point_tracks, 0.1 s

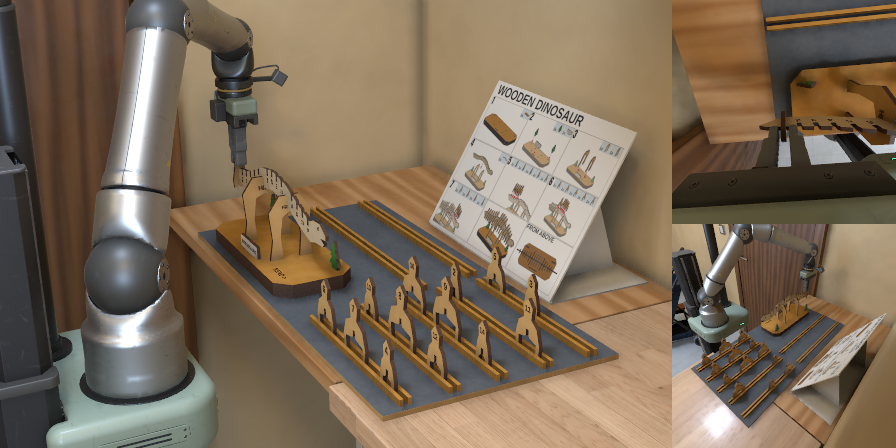R -182 -124 2094, 3 94 34, 41 30 -86, 12. Base. Camera 750, -3 -94 -34
0: (233.9, 93.7, 2.053)
1: (234.8, 154.4, 2.108)
2: (240.6, 158.7, 2.080)
base: (0.000, 0.000, 0.000)

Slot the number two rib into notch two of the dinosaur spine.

0: (233.6, 90.5, 2.051)
1: (233.8, 150.8, 2.109)
2: (241.2, 156.1, 2.075)
